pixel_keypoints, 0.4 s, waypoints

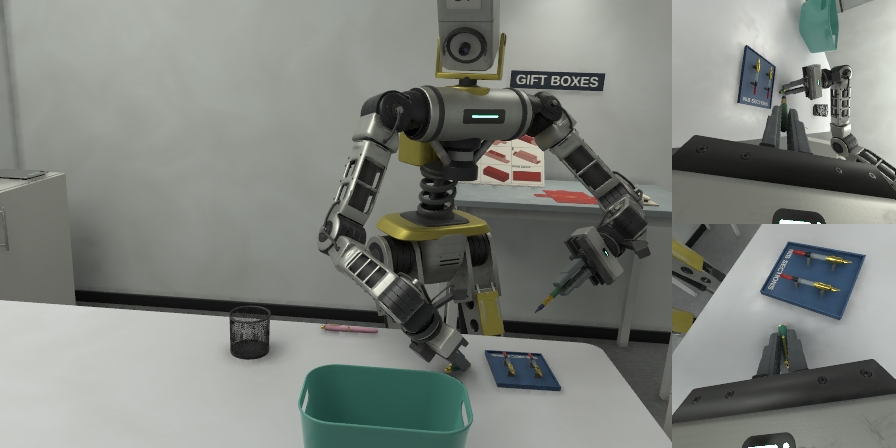R 228 255 1097, 58 62 53, 52 23 -83, 11. L 441 120 1147, -75 57 -33, -58 -81 -8, 10. Base. Camera 528, 3 -97 -25

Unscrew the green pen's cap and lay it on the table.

R589653501613695506630710495 L762536500721584500728597500
